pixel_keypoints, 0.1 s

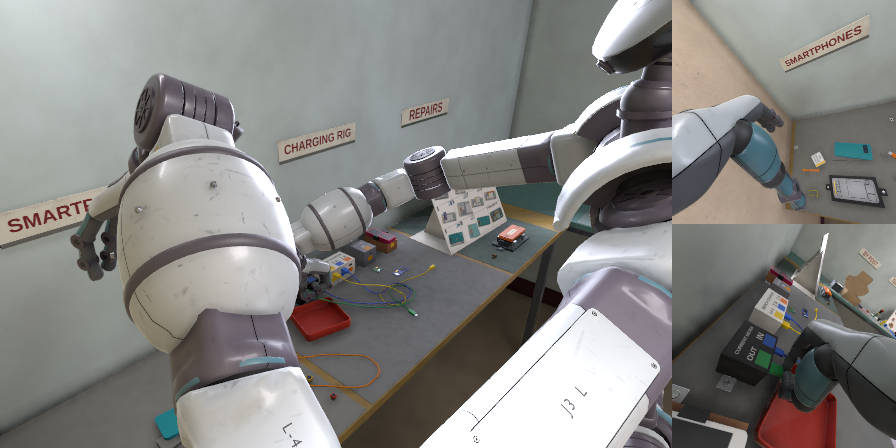R -65 218 1348, 3 89 46, 75 -32 57, 0, tips 22 50 134, 27 68 137, 9 54 93. L -266 65 630, 0 90 44, 95 13 -27, 119, tips 22 14 152, 30 -130 154, 6 -130 154. Base. Camera 825, 0 -90 -44

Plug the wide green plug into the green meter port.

R472555506472607505477603505t503505497i502493496m500500499 L291450503351581503268557503
